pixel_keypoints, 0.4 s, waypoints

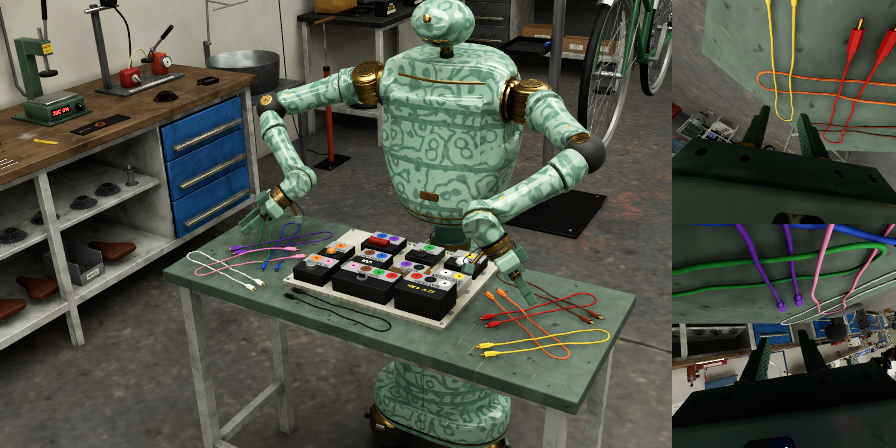R -263 8 2198, -78 62 12, 19 41 -89, 40. L 434 163 1720, 55 83 12, 6 -19 98, 40. Base. Camera 1877, -5 -90 -43

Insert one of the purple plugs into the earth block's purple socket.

R440464500 L659555505692605502690624506 B500500500
